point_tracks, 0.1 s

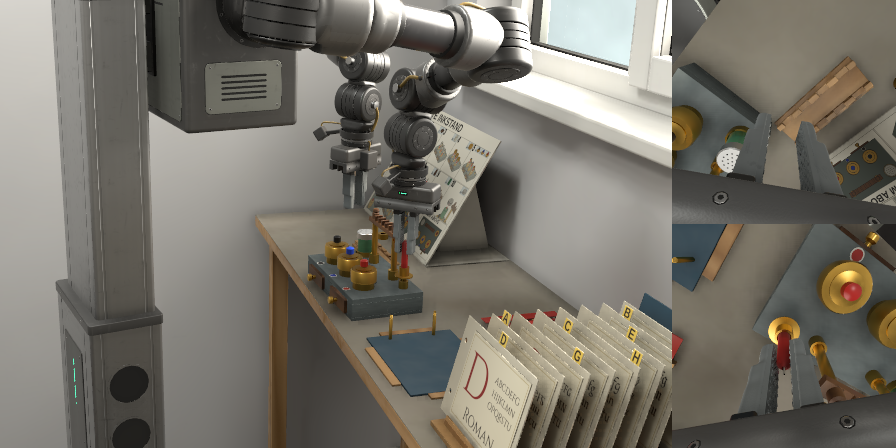R 126 41 1792, -2 95 30, -91 -15 39, 12. L 38 -48 2037, -3 95 31, 66 -21 72, 24. Base. Camera 701, 3 -95 -30
0: (407.1, 181.9, 1.756)
1: (412.3, 246.6, 1.786)
2: (396.0, 243.9, 1.798)
10: (355.4, 143.6, 2.000)
11: (359.9, 197.9, 2.052)
12: (346.2, 201.9, 2.021)
base: (0.000, 0.000, 0.000)

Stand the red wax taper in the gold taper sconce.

0: (407.3, 182.4, 1.756)
1: (414.9, 247.6, 1.784)
2: (393.5, 244.0, 1.801)
10: (355.5, 143.6, 2.000)
11: (360.0, 197.9, 2.053)
12: (346.3, 202.0, 2.021)
